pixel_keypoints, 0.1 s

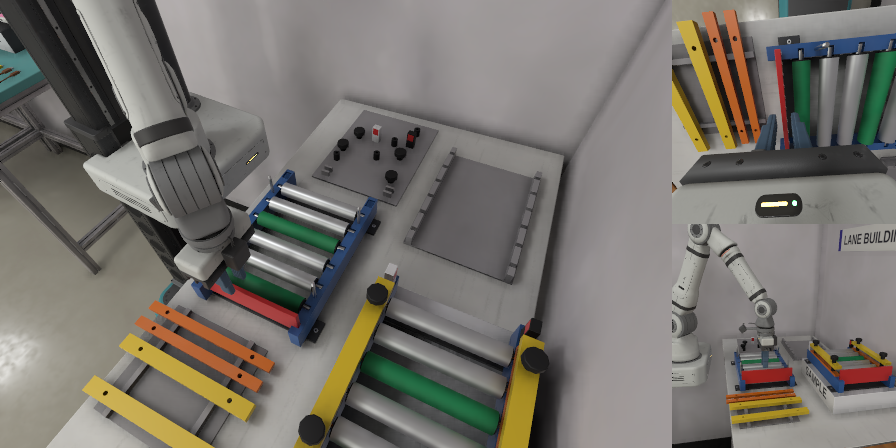R -166 90 614, 3 63 78, 45 -70 55, 20. Base. Camera 1501, -3 -63 -78

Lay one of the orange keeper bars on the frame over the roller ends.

R373506476387590479402560480 B500500500
